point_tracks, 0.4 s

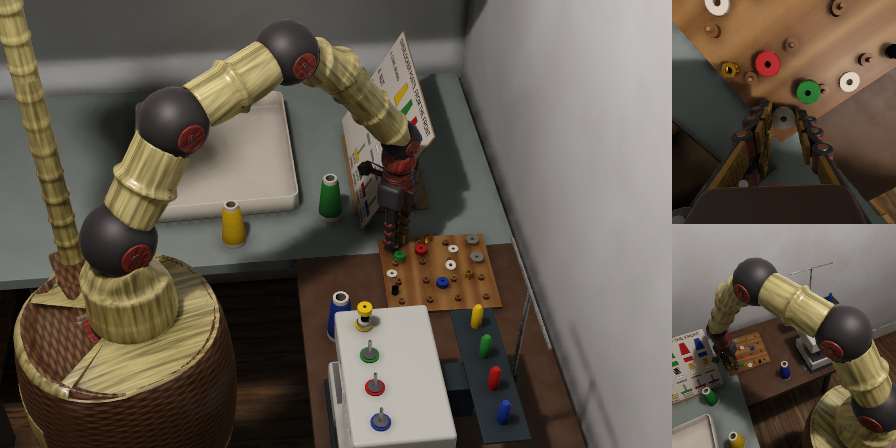R 127 31 2133, -1 73 68, -50 59 -64, 27. Base. Camera 1521, 0 -73 -69
0: (395.3, 196.5, 2.051)
1: (397.2, 230.7, 2.148)
2: (387.4, 243.3, 2.118)
base: (0.000, 0.000, 0.000)

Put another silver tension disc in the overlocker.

0: (396.0, 188.7, 2.036)
1: (397.6, 223.9, 2.132)
2: (388.3, 235.8, 2.104)
